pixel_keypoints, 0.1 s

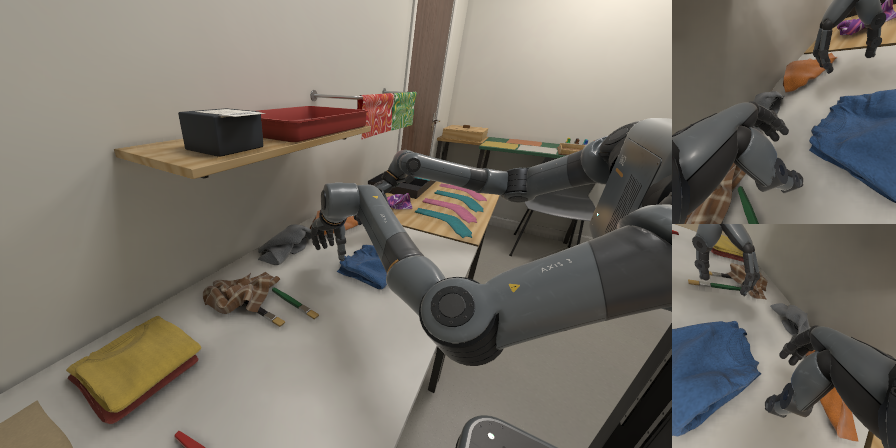R 120 -14 1015, -1 95 30, -100 0 -3, 62, tips 17 8 123, 27 86 125, 6 86 124, -16 87 121. L -4 69 834, 12 86 49, 46 39 -80, 62, tips 17 -7 124, 27 -86 125, 6 -86 125, -16 -86 121. Base. Camera 1317, 2 -90 -43

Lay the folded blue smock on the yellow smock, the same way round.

R533445488545497487518498490t500499500i500501500m500501500r500501500 L496477525511544519493525523t500501500i500499500m500499500r500499500
